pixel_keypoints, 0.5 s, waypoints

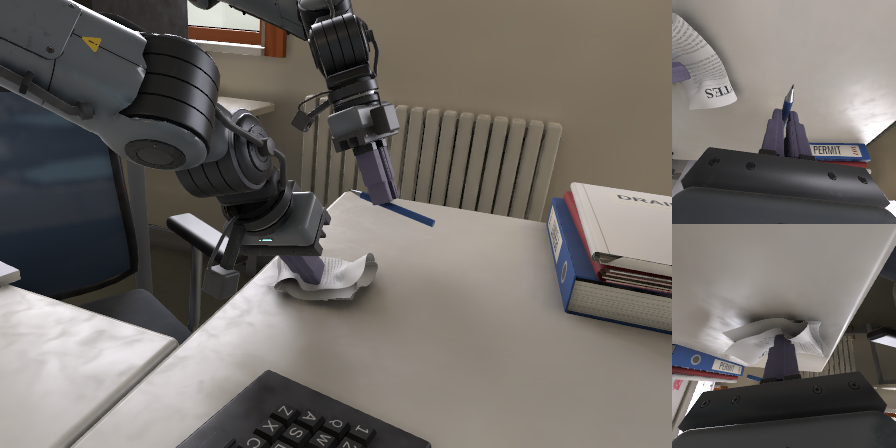R -28 54 601, 34 55 76, -92 1 40, 0. L 67 -42 706, 30 94 13, 55 -28 79, 9. Base. Camera 291, 7 -93 -36

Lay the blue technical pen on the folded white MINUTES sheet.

R430483501482569501467568500 L532322464553455433539457446 B500500500
